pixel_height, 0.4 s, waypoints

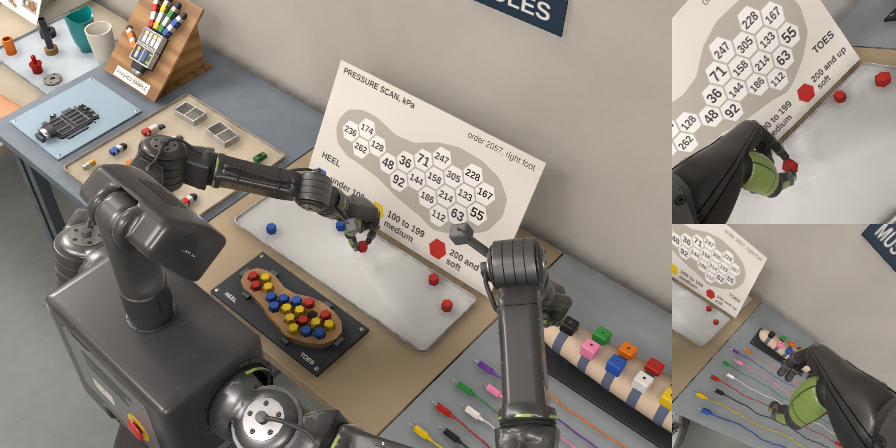R 230 1014 769, -15 98 -11, 70 18 69, 38, tips 15 21 124, 24 73 125, 6 73 125, -10 40 66, -21 39 59. L 3 1316 1235, -1 100 -1, -81 -2 -58, 7, tips 15 -32 125, 15 -63 126, 7 -44 69, -10 -41 61, -22 -40 55. Base. Camera 1373, -3 71 70, 100 4 0

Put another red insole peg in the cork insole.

R517327359500500500499t500500500i500501500m500500500r500500500l500500500 L363247034501501499493t501495499i501506498m500500501r500500500l500500500 B500500500
